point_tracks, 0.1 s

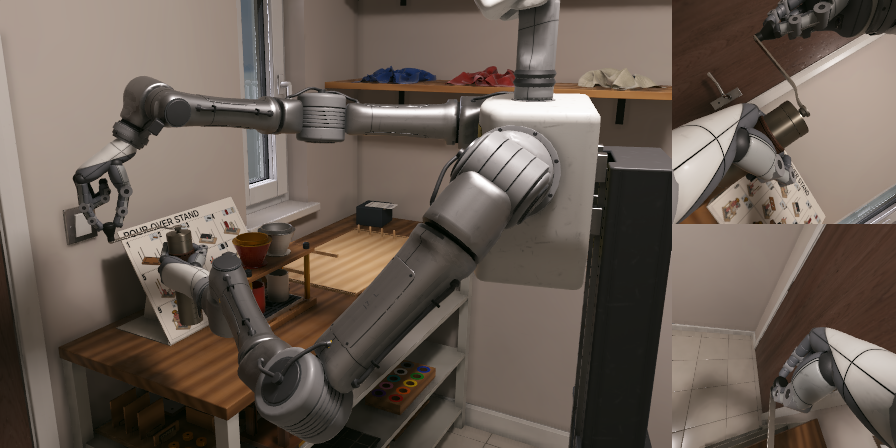R -410 -4 1156, 9 97 23, -92 17 -35, 7, tips 16 34 133, 17 66 135, 7 48 68, -11 47 60. L -304 44 1323, -3 -45 89, 100 6 6, 0, tips 18 -41 121, 22 -45 100, 6 -33 92, -9 -28 80. Base. Camera 1564, -1 -96 -27
0: (94.7, 154.3, 1.128)
1: (114.5, 219.4, 1.161)
2: (99.0, 222.0, 1.151)
3: (0.016, 0.034, 0.133)
4: (0.017, 0.066, 0.135)
5: (0.007, 0.048, 0.068)
6: (-0.011, 0.047, 0.060)
10: (176.0, 275.0, 1.216)
11: (191.9, 244.9, 1.323)
12: (182.1, 244.3, 1.322)
13: (0.018, -0.041, 0.121)
14: (0.022, -0.045, 0.100)
15: (0.006, -0.033, 0.092)
16: (-0.009, -0.028, 0.080)
base: (0.000, 0.000, 0.000)

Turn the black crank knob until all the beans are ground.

0: (90.2, 150.3, 1.184)
1: (106.3, 213.0, 1.215)
2: (95.1, 214.6, 1.208)
3: (0.015, 0.053, 0.127)
4: (0.019, 0.052, 0.131)
6: (-0.011, 0.046, 0.061)
10: (176.5, 273.4, 1.214)
11: (192.0, 244.5, 1.323)
12: (182.2, 243.8, 1.322)
13: (0.027, -0.085, 0.099)
14: (0.020, -0.048, 0.057)
15: (0.005, -0.044, 0.057)
16: (-0.007, -0.044, 0.051)
